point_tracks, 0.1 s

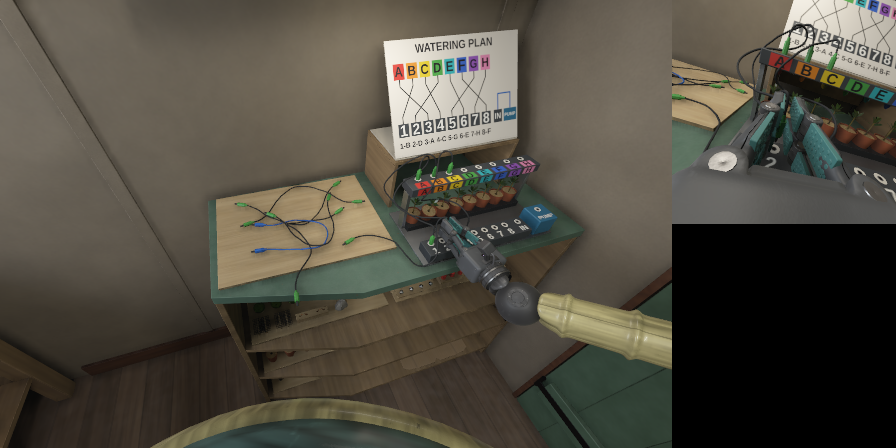R 290 13 771, -37 -65 67, 93 -26 26, 10. Base. Camera 1520, 0 -72 -70
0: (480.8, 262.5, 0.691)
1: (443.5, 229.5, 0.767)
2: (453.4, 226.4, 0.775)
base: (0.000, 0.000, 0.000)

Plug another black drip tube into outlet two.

0: (479.8, 265.0, 0.699)
1: (444.7, 231.5, 0.776)
2: (451.1, 229.5, 0.781)
